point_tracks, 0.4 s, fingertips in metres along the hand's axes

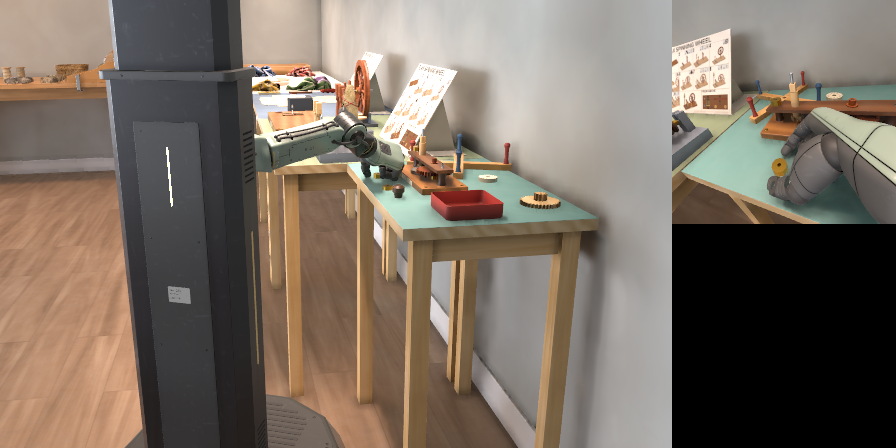R 118 -142 1839, -13 48 87, 98 -7 18, 24, tips 21 26 149, 20 86 150, 8 52 88, -13 48 79. Base. Camera 1216, -1 -96 -29
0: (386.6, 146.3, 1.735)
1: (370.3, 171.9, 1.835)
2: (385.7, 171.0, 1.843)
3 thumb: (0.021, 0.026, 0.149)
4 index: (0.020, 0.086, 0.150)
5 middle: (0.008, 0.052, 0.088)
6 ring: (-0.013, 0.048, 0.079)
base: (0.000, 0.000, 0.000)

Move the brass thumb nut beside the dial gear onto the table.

0: (386.5, 138.0, 1.732)
1: (370.1, 165.3, 1.831)
2: (386.4, 164.4, 1.839)
3 thumb: (0.019, 0.024, 0.149)
4 index: (0.019, 0.088, 0.150)
6 ring: (-0.013, 0.049, 0.080)
